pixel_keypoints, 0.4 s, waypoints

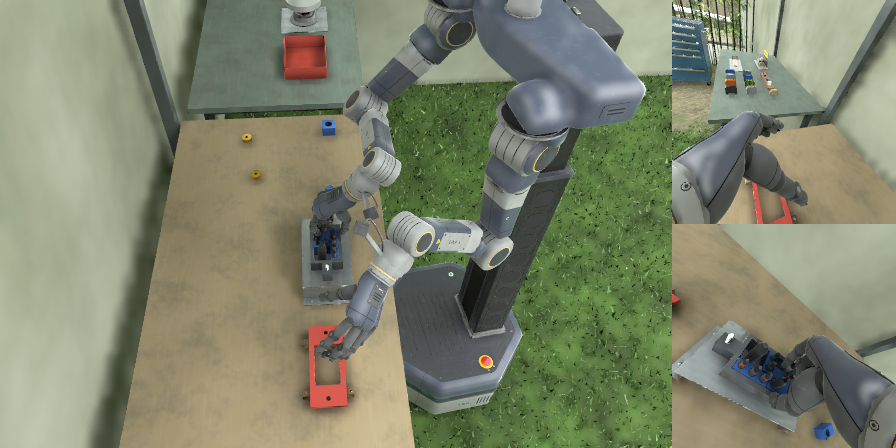R -17 19 1355, -1 62 79, -100 3 -3, 28, tips 15 17 124, 15 75 125, 7 45 63, -10 43 56, -22 41 51. L -23 188 1052, -74 44 50, -1 -75 66, 96, tips 15 12 123, 21 -106 124, 4 -106 125, -13 -107 122, -28 -104 102. Base. Camera 1154, -1 -63 -77

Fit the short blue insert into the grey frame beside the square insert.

R492458494501505495484506495t500505500i500497500m499499511r500497510l501498508 L535612499487609500486688500 B500500500
